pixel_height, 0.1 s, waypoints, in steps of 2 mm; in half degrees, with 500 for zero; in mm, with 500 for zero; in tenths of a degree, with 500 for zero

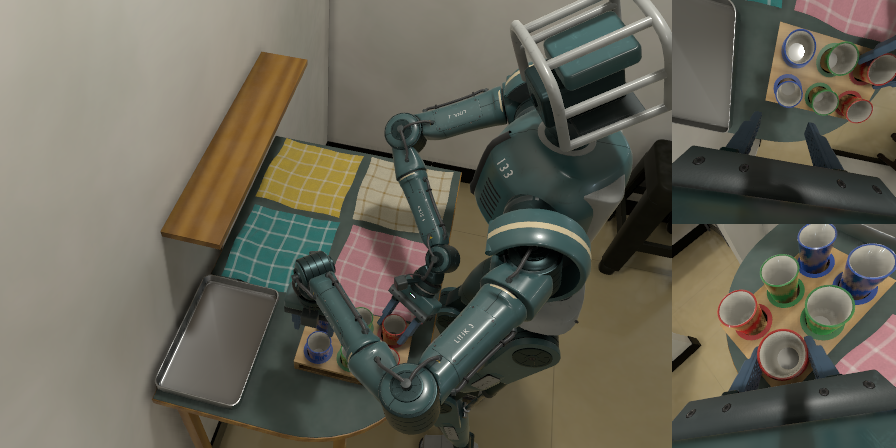R 156 1238 679, -48 77 -42, -66 0 75, 55. L -22 1119 619, -1 100 1, 97 1 -24, 61. Base. Camera 2064, 2 78 62, 100 -2 0

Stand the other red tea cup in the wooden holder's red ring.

R392329412500501500512 L314325472501499500500 B500500500
